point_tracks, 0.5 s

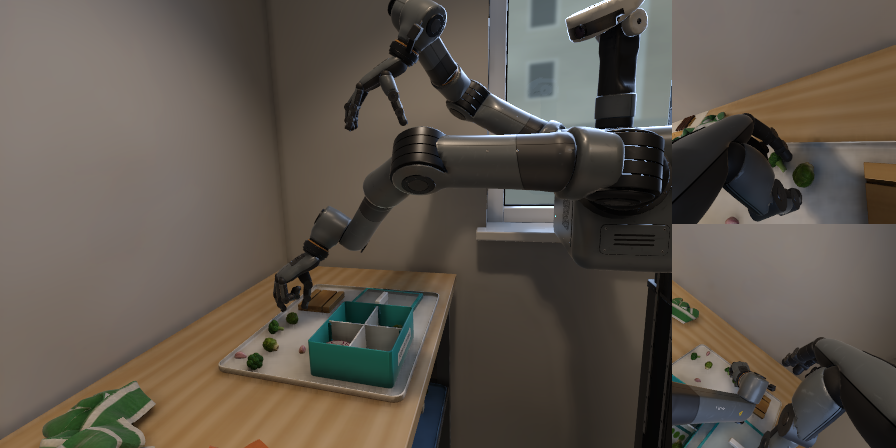R 87 -222 877, 6 98 19, -94 -1 35, 96, tips 17 -13 122, 29 106 123, 6 107 125, -18 107 121. L -103 199 988, 6 98 19, 95 -11 29, 20, tips 16 -21 123, 26 -72 125, 6 -44 75, -13 -40 67. Base. Camera 427, -6 -98 -19
0: (372.6, 62.7, 0.854)
1: (401.3, 118.8, 0.856)
2: (349.6, 122.9, 0.897)
3: (0.017, -0.013, 0.122)
4: (0.029, 0.106, 0.123)
5: (0.006, 0.107, 0.125)
6: (-0.018, 0.107, 0.121)
10: (288.8, 257.0, 0.965)
11: (300.8, 302.8, 0.994)
12: (284.8, 305.6, 0.982)
13: (0.016, -0.021, 0.123)
14: (0.026, -0.072, 0.125)
15: (0.006, -0.044, 0.075)
16: (-0.013, -0.040, 0.067)
base: (0.000, 0.000, 0.000)

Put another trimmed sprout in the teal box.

0: (372.2, 62.8, 0.855)
1: (400.9, 118.8, 0.856)
2: (349.2, 123.0, 0.897)
10: (286.1, 271.1, 0.973)
11: (299.0, 315.9, 1.002)
12: (281.1, 319.2, 0.989)
13: (0.017, -0.017, 0.123)
14: (0.026, -0.075, 0.125)
15: (0.006, -0.044, 0.074)
16: (-0.013, -0.040, 0.066)
